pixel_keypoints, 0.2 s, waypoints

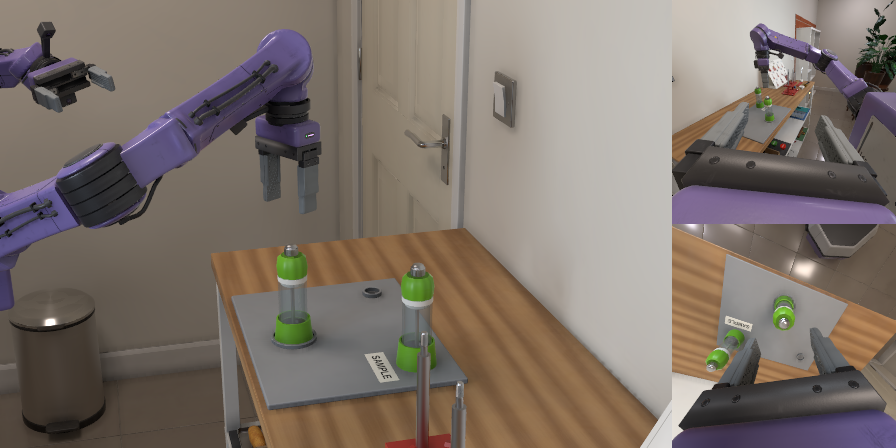R -70 -39 1517, 1 93 36, -70 -25 67, 71. L -450 -233 1781, 62 33 -71, -77 42 -48, 94. Camera 1630, -1 -93 -35

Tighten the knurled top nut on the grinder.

R451339498473464498434444498 L219280500219320500276287500
